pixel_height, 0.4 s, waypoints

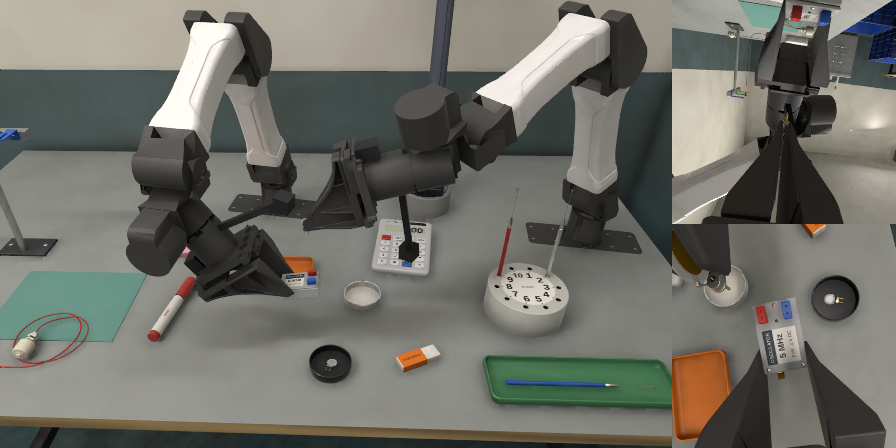R -74 492 570, 56 82 -4, -4 -3 -100, 34. L -35 396 576, -96 28 4, -6 -7 -100, 4. Camera 589, -1 57 82, 100 1 0

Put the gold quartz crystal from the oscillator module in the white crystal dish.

R261301064500493509490 L338228177499500486498
